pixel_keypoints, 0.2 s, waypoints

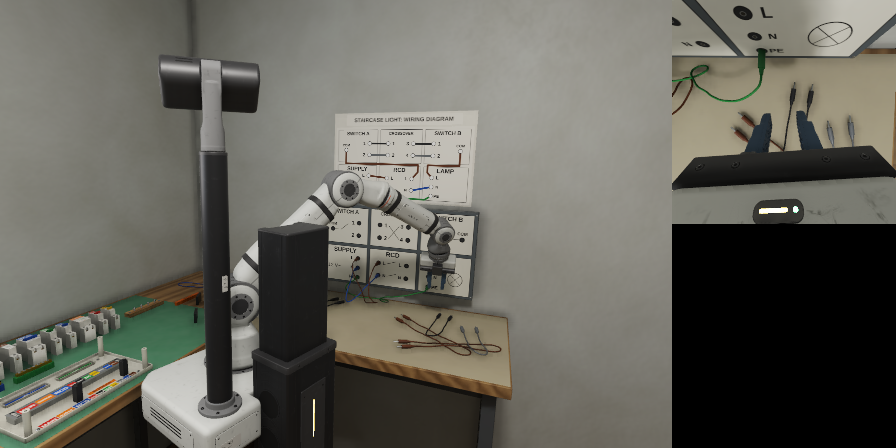R 345 209 1364, 7 84 54, 96 9 -26, 32. Base. Camera 556, 2 -99 -16

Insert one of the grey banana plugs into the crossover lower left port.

R617563479606602480622605480 B500500500
